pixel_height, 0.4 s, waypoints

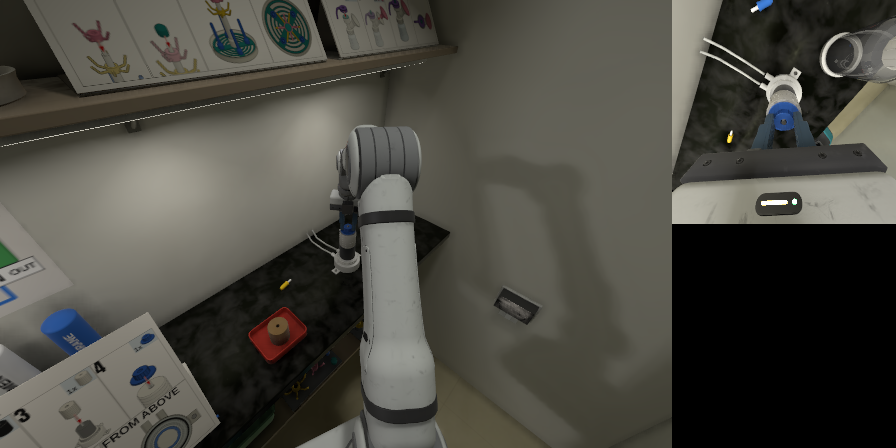R 39 552 701, 0 100 1, 99 0 -15, 27. Base. Camera 726, 0 61 79, 100 0 0

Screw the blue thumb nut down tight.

R347225173499523500489 B500500500
